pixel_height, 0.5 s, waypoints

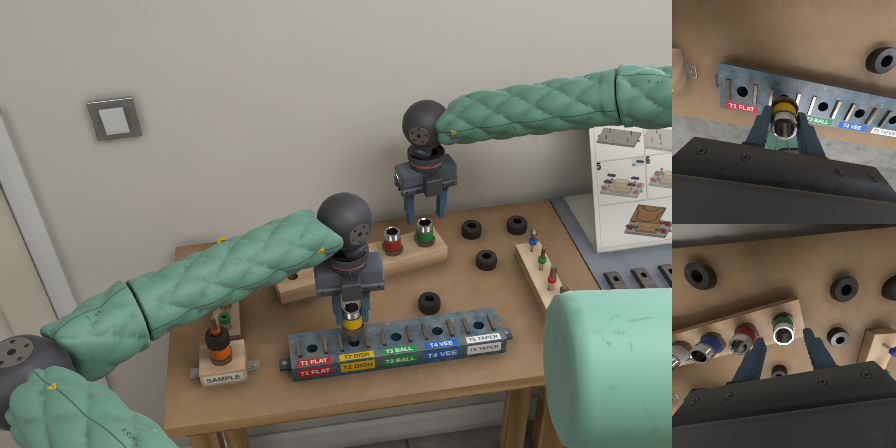R 115 935 1168, 0 100 0, 96 0 27, 53. L -35 934 902, 0 100 0, 100 0 9, 34. Base. Camera 1041, -4 63 78, 100 7 0

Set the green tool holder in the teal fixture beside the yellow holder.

R424228069500500500500 L352327073500500500467 B500500500
